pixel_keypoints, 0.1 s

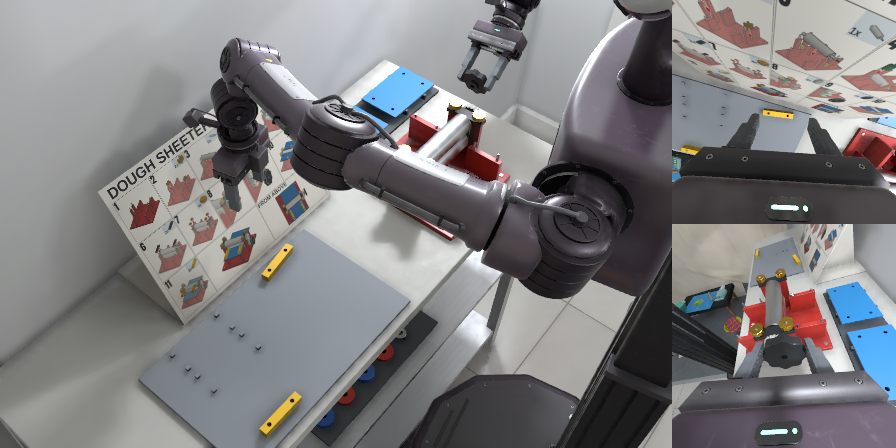R 295 -305 1601, -48 88 0, -74 -40 54, 57. L -161 -62 1367, 0 63 77, 46 -69 56, 70. Base. Camera 1206, 0 -63 -77

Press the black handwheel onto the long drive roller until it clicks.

R673230529657306526631289520 L404376500423423500397472500 B500500500
